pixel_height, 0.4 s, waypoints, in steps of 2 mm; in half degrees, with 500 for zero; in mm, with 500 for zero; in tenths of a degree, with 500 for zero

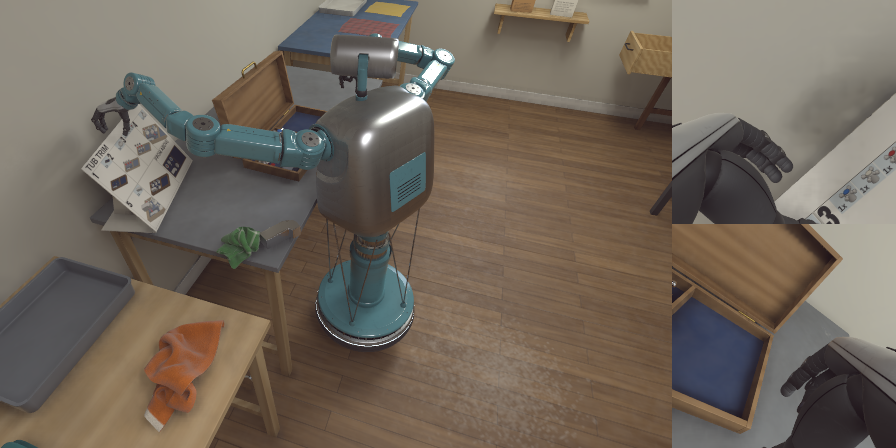R 69 801 1679, 1 100 0, -80 1 61, 40, tips 15 9 125, 15 84 125, 7 44 74. L -732 733 1204, -22 98 1, 97 22 -5, 50, tips 15 -14 124, 21 -79 125, 4 -79 125. Base. Camera 1824, 1 69 72, 100 -1 0

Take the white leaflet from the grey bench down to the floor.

R349087512500500500499t500500500i500500500m500500500 L117135534500500500501t500501500i500500500m500500500 B500500500
